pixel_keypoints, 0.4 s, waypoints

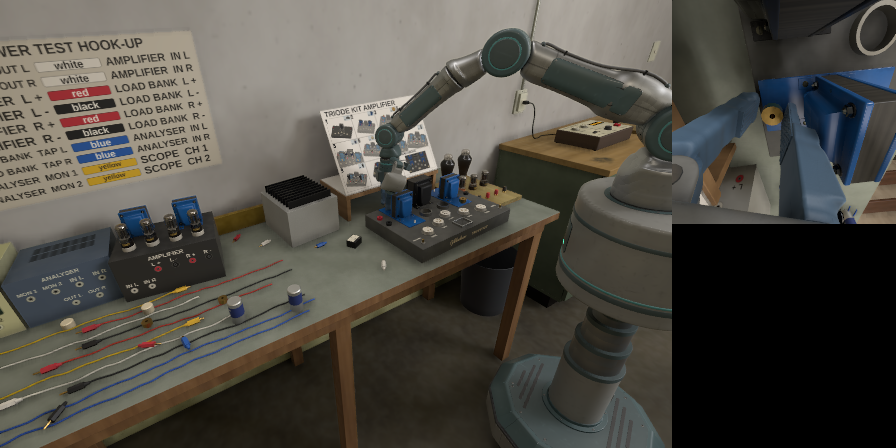R 189 -63 1186, 7 90 43, 17 41 -89, 32. Base. Camera 589, -7 -87 -49

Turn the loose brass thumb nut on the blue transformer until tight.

R553422502548469496561472513 B500499500
